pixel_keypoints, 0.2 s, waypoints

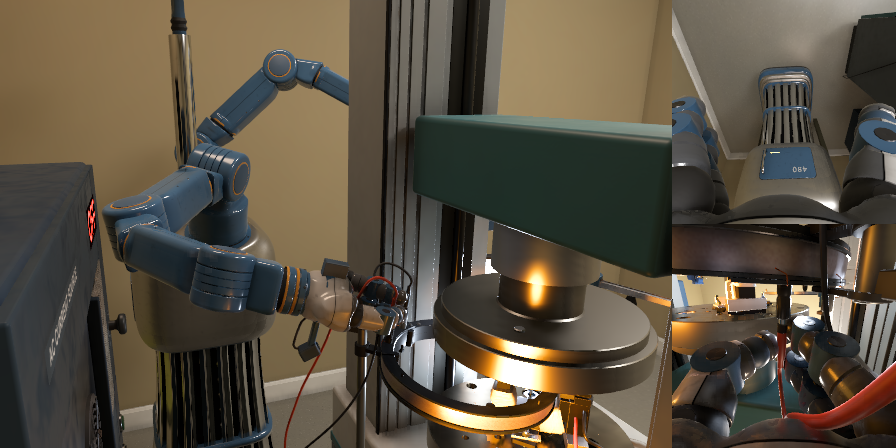R 70 111 685, 95 20 23, -16 -31 94, 0, tips 0 -15 114, 15 9 120, -15 7 119. L 130 -104 1519, 0 97 25, 36 23 -91, 115, tips 0 72 116, 15 -71 117, -15 -71 117. Camera 292, 0 -97 -25

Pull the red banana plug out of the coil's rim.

R463599500553629499549618499t500513492i500486491m500488493 L545384500
